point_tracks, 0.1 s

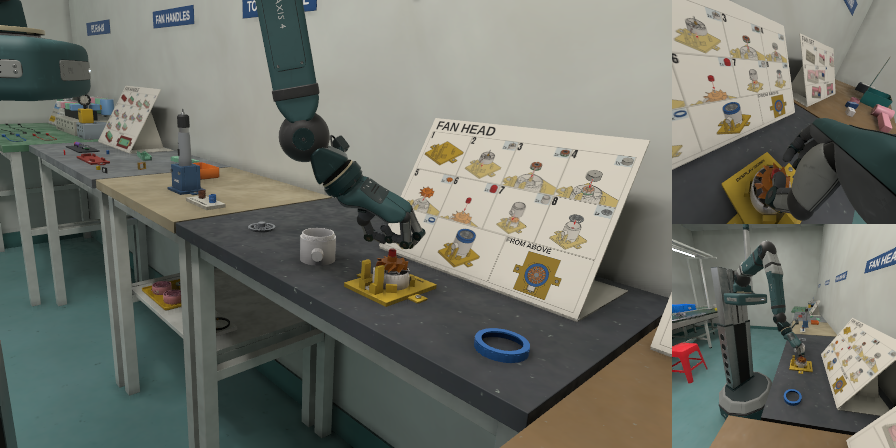R 94 38 854, 17 77 61, 88 16 -44, 10, tips 18 29 107, 18 64 108, 7 43 74. Base. Camera 343, 4 -96 -27
0: (383.9, 186.7, 0.781)
1: (383.4, 244.2, 0.861)
2: (400.1, 247.4, 0.848)
3: (0.018, 0.029, 0.107)
4: (0.018, 0.064, 0.108)
5: (0.007, 0.043, 0.074)
base: (0.000, 0.000, 0.000)

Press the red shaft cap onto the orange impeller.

0: (383.9, 194.8, 0.787)
1: (383.4, 251.1, 0.867)
2: (400.1, 254.4, 0.854)
